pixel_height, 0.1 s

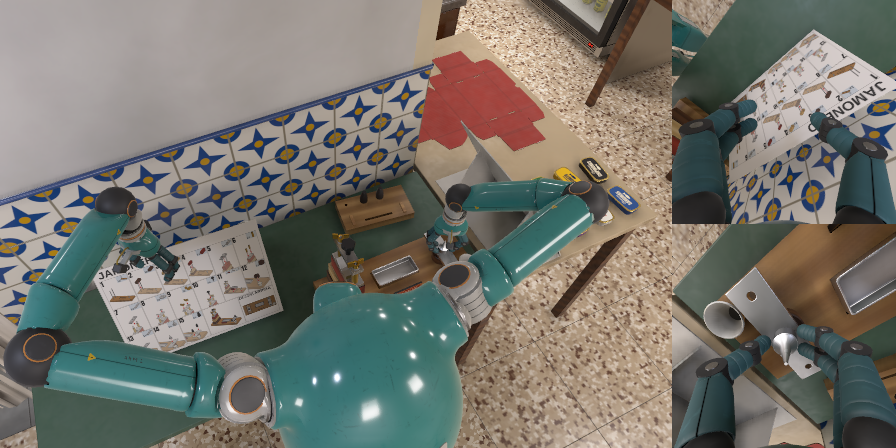R 304 1243 785, 0 100 1, -99 0 14, 29, tips 0 -23 145, 12 22 146, -12 23 147. L -422 994 576, 0 100 0, -95 0 32, 59, tips 0 39 145, 12 -38 147, -12 -38 147. Base. Camera 1336, -1 82 57, 100 1 0

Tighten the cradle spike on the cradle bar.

R443246093500444500502t500500500i500501500m500501500 L153267342500500500501t500501500i500499500m500500500 B500500500
